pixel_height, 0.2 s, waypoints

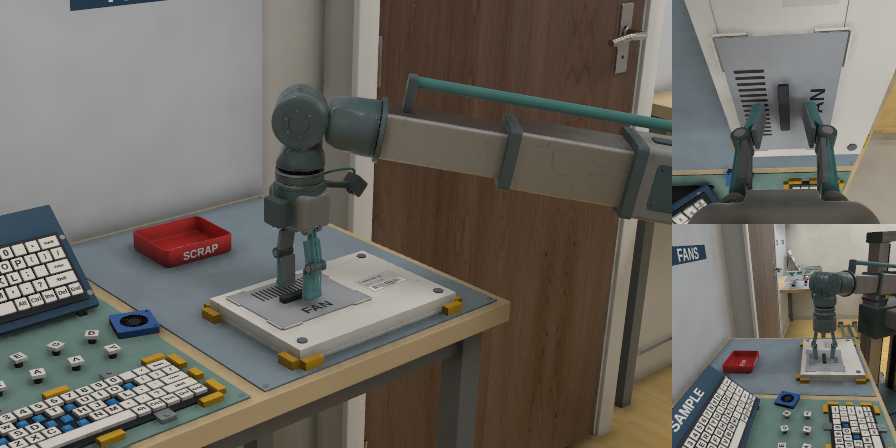R -36 605 1360, 0 100 0, 65 0 -76, 42. Base. Camera 653, 1 36 93, 100 -2 0

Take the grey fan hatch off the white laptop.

R298285044500500500460 B500500500
